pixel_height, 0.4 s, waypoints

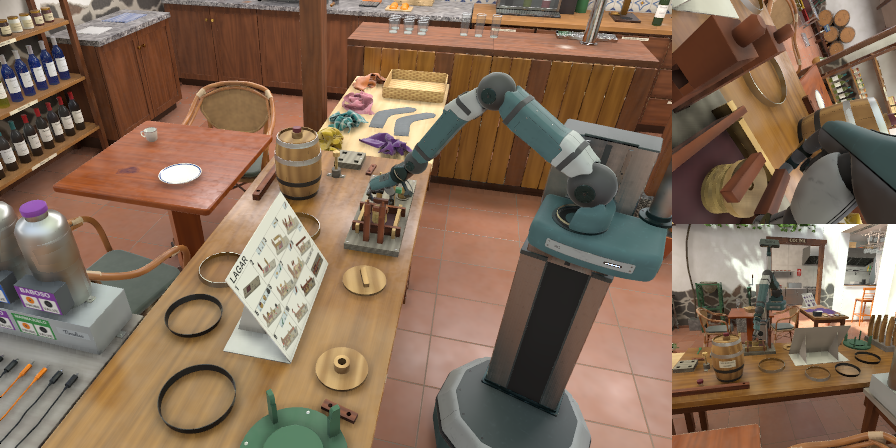R 164 935 1490, 8 93 36, -97 -1 25, 32, tips 15 14 124, 15 77 125, 7 44 63. Base. Camera 1049, 0 57 82, 100 0 0

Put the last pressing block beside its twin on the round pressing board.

R380201105501499500485t501520497i502481496m500500500 B500500500
